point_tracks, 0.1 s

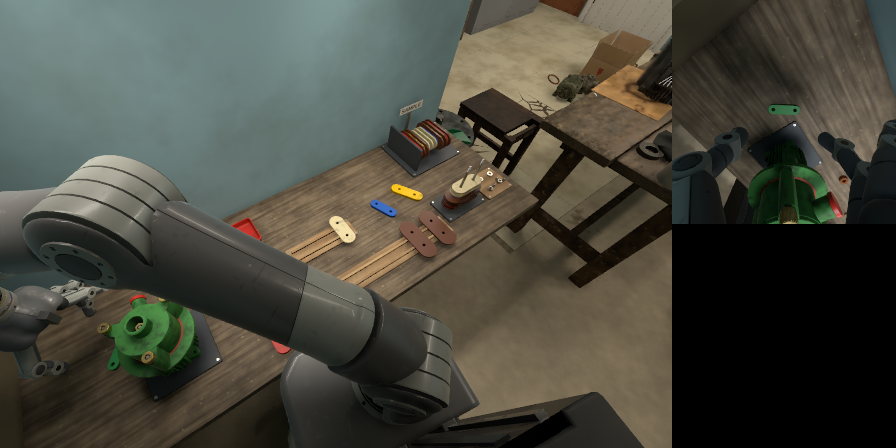R -560 241 671, 2 56 83, 4 -83 56, 94, tips 0 -60 176, 30 124 158, 0 57 178, -30 123 159. Base. Head -23 55. Camera 853, 0 -57 -82
0: (25.7, 318.6, 0.572)
1: (58.3, 364.8, 0.639)
2: (85.6, 309.7, 0.703)
3: (0.000, -0.060, 0.176)
4: (0.030, 0.124, 0.158)
5: (0.000, 0.057, 0.178)
6: (-0.030, 0.123, 0.159)
base: (0.000, 0.000, 0.000)
head: (-0.399, 0.958)

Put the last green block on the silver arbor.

0: (50.4, 326.6, 0.617)
1: (77.4, 369.0, 0.685)
2: (101.4, 316.9, 0.749)
4: (0.030, 0.125, 0.157)
6: (-0.030, 0.126, 0.156)
